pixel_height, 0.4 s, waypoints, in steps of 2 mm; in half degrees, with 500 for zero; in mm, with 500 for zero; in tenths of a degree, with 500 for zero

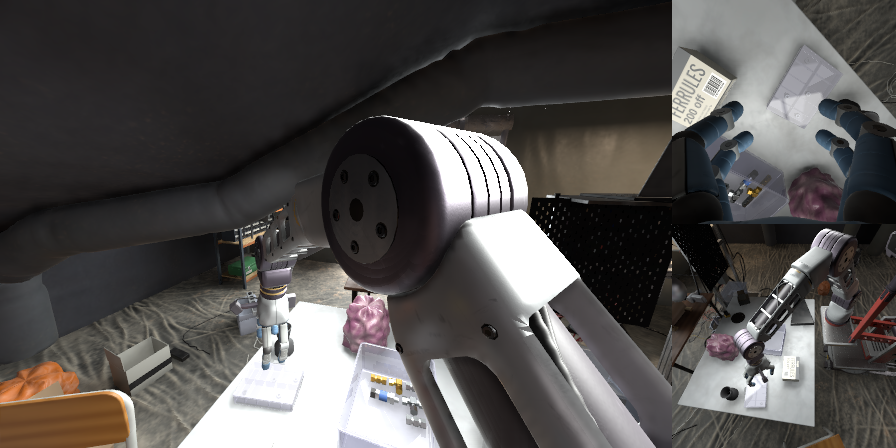R -162 408 481, -13 99 8, -42 -13 90, 77, tips 18 -49 147, 18 43 147, -18 43 147, -18 -43 147. Base. Camera 1336, 0 21 98, 100 0 0

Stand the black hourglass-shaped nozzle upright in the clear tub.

R281329451497551513501t500503499i500504500m500504500r500496500 B500500500
